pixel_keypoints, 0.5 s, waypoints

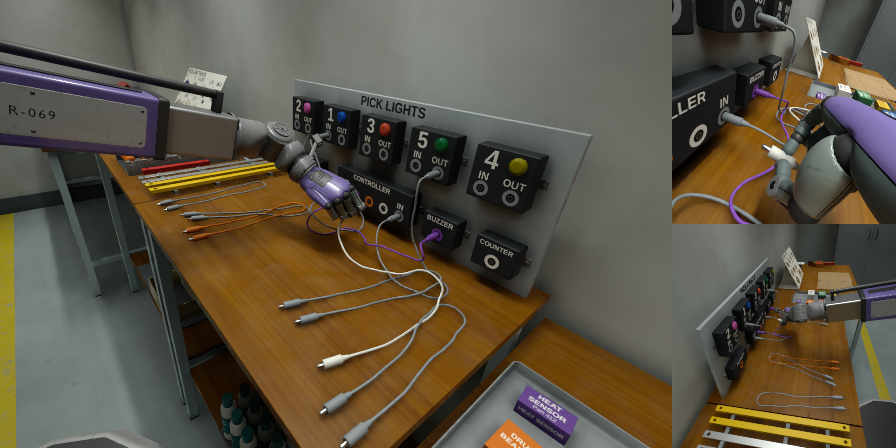R 37 -15 743, 43 72 55, 64 19 -75, 0, tips 18 38 104, 19 57 103, 7 33 70, -8 28 64, -17 31 56. Base. Camera 390, 6 -89 -46

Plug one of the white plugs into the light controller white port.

R510426551528488547534490548t504526475i505479484m500500500r500500499l500500501 B500500500
